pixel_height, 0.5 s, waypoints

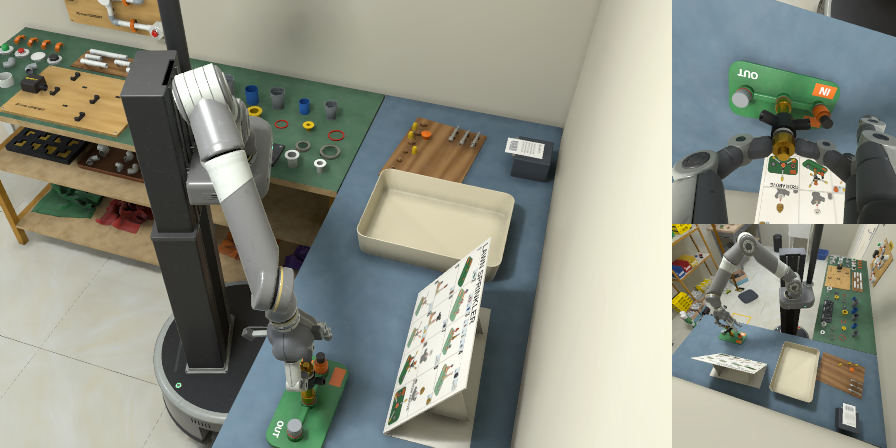R -68 1262 809, 20 98 -2, 15 -2 99, 23, tips 0 -25 157, 30 105 172, 0 22 159, -30 94 176. Base. Camera 1413, 0 71 70, 100 0 0

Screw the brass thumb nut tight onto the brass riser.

R306368150500563500485t500508496i500502499m500486493r500500500 B500500500
